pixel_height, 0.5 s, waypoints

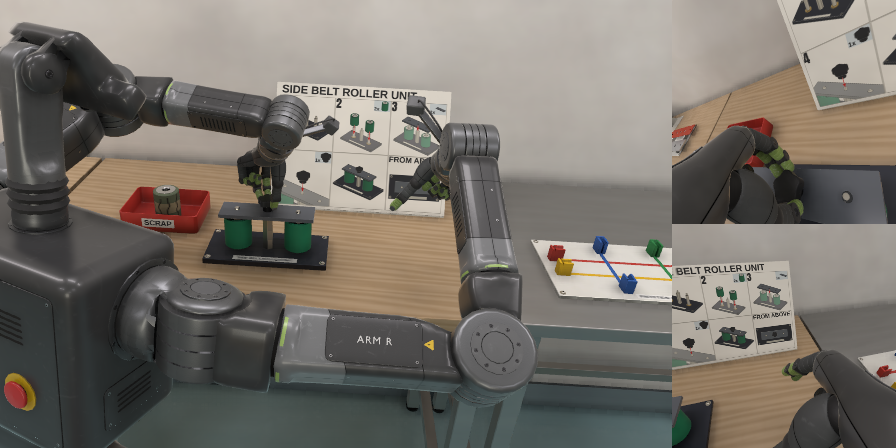R 156 441 903, -48 82 31, 55 0 84, 96, tips 15 -10 124, 23 102 126, 7 104 125, -10 41 66, -21 39 60. L -109 516 1005, 0 100 1, 51 1 -86, 31, tips 15 -24 124, 24 -69 125, 7 -71 125, -10 -40 66, -21 -39 59. Base. Camera 643, 2 49 87, 100 -5 0

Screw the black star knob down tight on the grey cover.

R409192202t500500500i500502499m500500501r500500499l500500500 L267197126499611500481t502467489i498517495m499516494r500500495l501499496 B500500500
